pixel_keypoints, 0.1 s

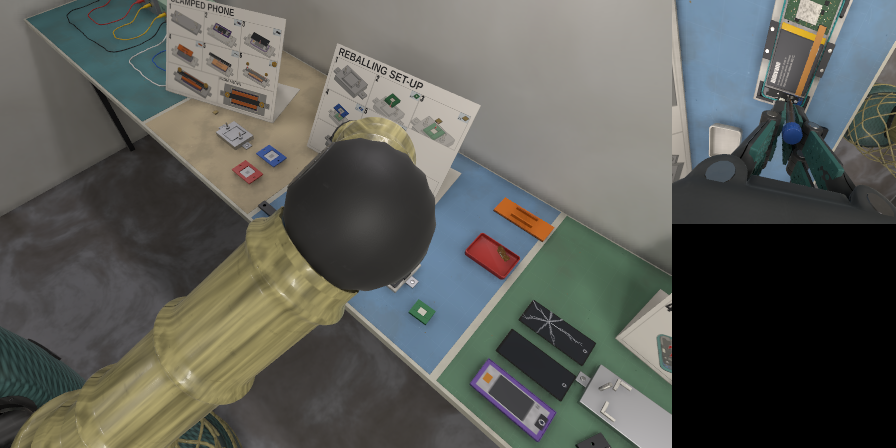R 35 -19 956, 1 59 81, -68 59 -42, 8. Base. Camera 856, -1 -58 -81

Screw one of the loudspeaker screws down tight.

R517437505519484502512491507
